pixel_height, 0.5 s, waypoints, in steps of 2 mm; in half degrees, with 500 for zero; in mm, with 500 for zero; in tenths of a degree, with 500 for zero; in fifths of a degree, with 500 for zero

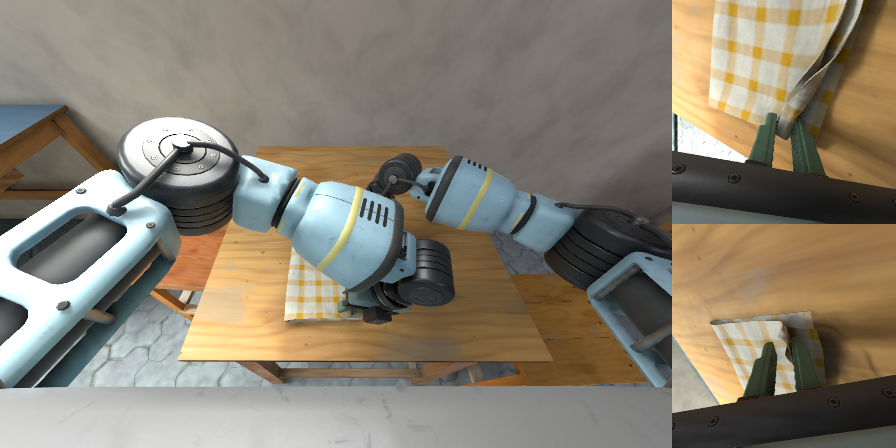R 27 467 339, -48 88 -6, 88 48 -1, 18. L 25 467 151, -47 88 6, 88 47 1, 18. Base. Head 0 52. Camera 1246, 0 78 62, 100 0 0

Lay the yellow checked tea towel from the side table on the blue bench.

R355226403500501469508 L359302403499500470508 B500500500 E499499
